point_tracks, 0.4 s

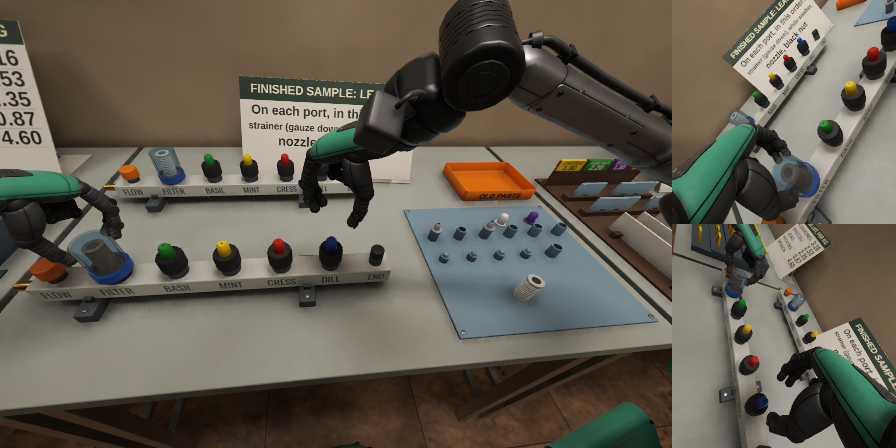R -1 -19 354, -4 72 69, -81 -43 40, 42, tips 15 18 124, 24 75 125, 7 76 125, -10 40 66, -21 39 59. L -341 27 361, -4 72 69, -33 64 -69, 40, tips 11 -19 124, 24 -74 125, 6 -74 125, -10 -42 57, -22 -42 51. Base. Head -19 36. Camera 408, 5 -72 -69
0: (339.3, 121.0, 0.272)
1: (353.4, 218.5, 0.342)
2: (316.6, 199.6, 0.367)
3: (0.015, 0.018, 0.124)
4: (0.024, 0.075, 0.125)
5: (0.007, 0.076, 0.125)
6: (-0.010, 0.040, 0.066)
7: (-0.021, 0.039, 0.059)
10: (20.4, 166.7, 0.278)
11: (66.7, 258.2, 0.340)
12: (109.2, 228.2, 0.382)
13: (0.011, -0.019, 0.124)
14: (0.024, -0.074, 0.125)
15: (0.006, -0.074, 0.125)
16: (-0.010, -0.042, 0.057)
17: (-0.022, -0.042, 0.051)
base: (0.000, 0.000, 0.000)
head: (-0.330, 0.620)

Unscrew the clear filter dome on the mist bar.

0: (341.0, 121.1, 0.271)
1: (354.7, 218.8, 0.341)
2: (317.6, 199.8, 0.366)
4: (0.024, 0.075, 0.126)
6: (-0.010, 0.041, 0.066)
10: (22.3, 167.5, 0.276)
11: (88.8, 255.0, 0.344)
12: (94.8, 232.5, 0.374)
13: (0.023, -0.063, 0.107)
14: (0.022, -0.052, 0.119)
15: (0.005, -0.053, 0.118)
16: (-0.010, -0.043, 0.056)
17: (-0.021, -0.041, 0.051)
